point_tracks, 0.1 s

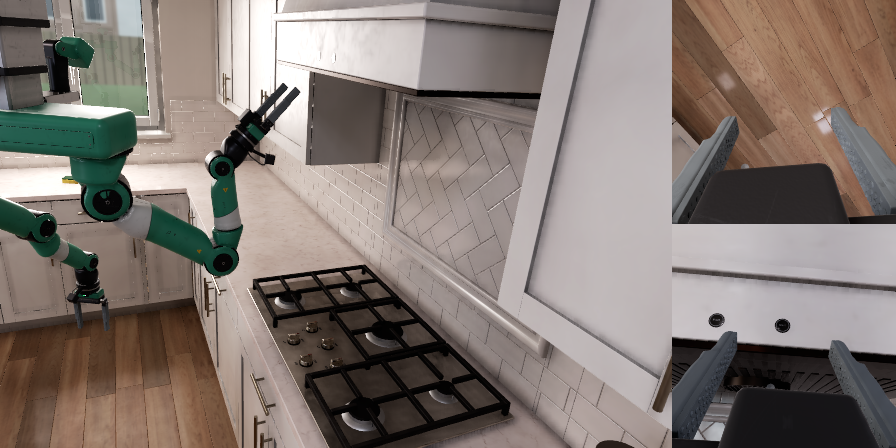R -114 -320 1158, 67 -74 2, 40 35 -85, 80. L -830 348 1652, -7 93 35, 100 8 -3, 80. Base. Camera 1842, 7 -93 -35
0: (253.6, 126.5, 1.156)
1: (281.0, 87.4, 1.200)
2: (294.3, 92.2, 1.116)
10: (88.7, 293.7, 1.610)
11: (107.0, 325.9, 1.651)
12: (78.3, 323.3, 1.654)
base: (0.000, 0.000, 0.000)

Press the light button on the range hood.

0: (253.0, 128.0, 1.158)
1: (280.1, 88.6, 1.201)
2: (293.4, 93.6, 1.117)
10: (88.7, 293.7, 1.610)
11: (107.1, 325.9, 1.651)
12: (78.4, 323.3, 1.654)
